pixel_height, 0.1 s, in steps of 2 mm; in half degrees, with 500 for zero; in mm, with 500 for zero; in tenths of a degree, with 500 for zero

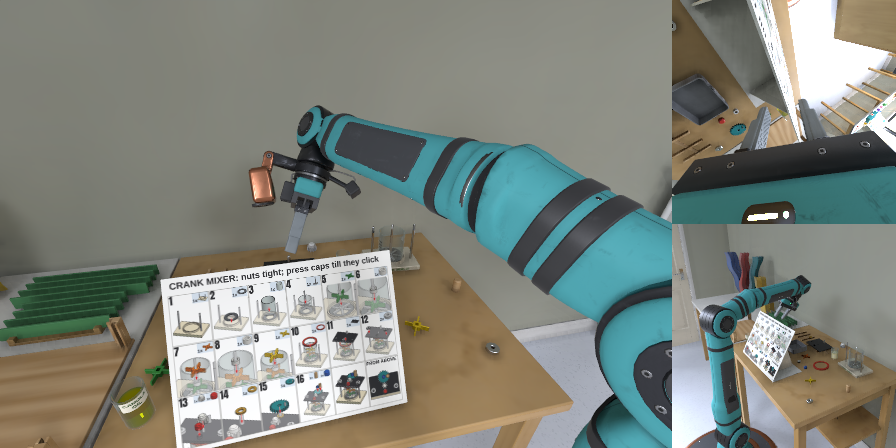R -85 301 484, -27 82 -51, 16 -49 -86, 40. Base. Camera 1393, 0 47 88, 100 1 0

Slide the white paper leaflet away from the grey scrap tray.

R288249543497497501500 B500500500
